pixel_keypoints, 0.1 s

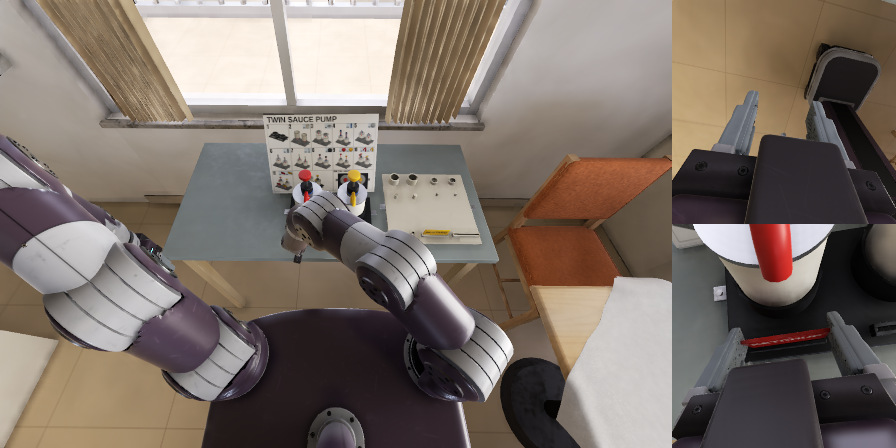R -104 -2 959, 4 -22 97, 100 -3 -5, 89. L -464 120 694, 1 53 85, 100 -2 0, 54. Base. Head 0 58. Camera 868, 0 -53 -85

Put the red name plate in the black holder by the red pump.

R465509505457498505484496504 L291535502336566501308568501 B500500500
